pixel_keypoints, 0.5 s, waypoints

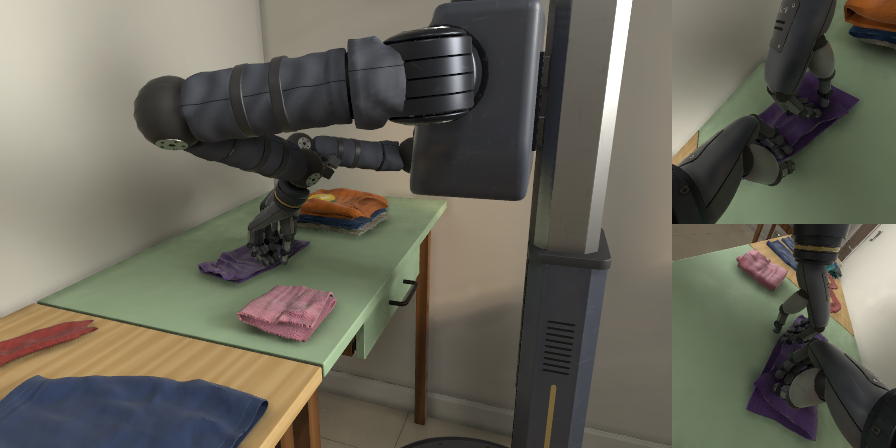R -111 36 1119, 4 95 31, -44 29 -85, 6, tips 15 37 124, 21 57 125, 4 57 125, -12 58 122, -28 60 110. L -121 70 1027, 10 96 27, 84 7 -53, 10, tips 15 -35 125, 21 -59 126, 4 -60 125, -13 -60 122, -28 -62 109. Base. Camera 1201, -4 -95 -31

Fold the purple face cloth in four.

R448449502453521499450525504t500500500i500500500m500500500r500500500l500500500 L435469501450552499436549503t500500500i500500500m500500500r500500500l500500500 B500500500
